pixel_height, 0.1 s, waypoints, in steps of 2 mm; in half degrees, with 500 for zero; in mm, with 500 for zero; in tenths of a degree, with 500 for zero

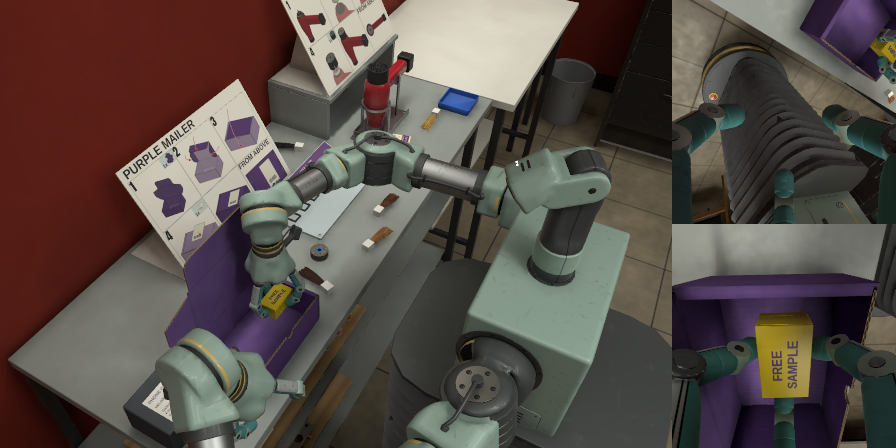R -124 959 761, 1 100 -2, 49 -2 -87, 44, tips 0 -29 147, 25 15 147, -28 16 147. L -105 808 461, 21 90 38, -54 -22 81, 72, tips 0 43 146, 38 -22 147, -38 -22 147. Base. Camera 1849, 0 70 71, 100 0 0

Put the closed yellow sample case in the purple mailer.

R273314418500500500485t500506498i491493497m505498499 L264394521500500500499t500500501i500500501m500500500 B500499500
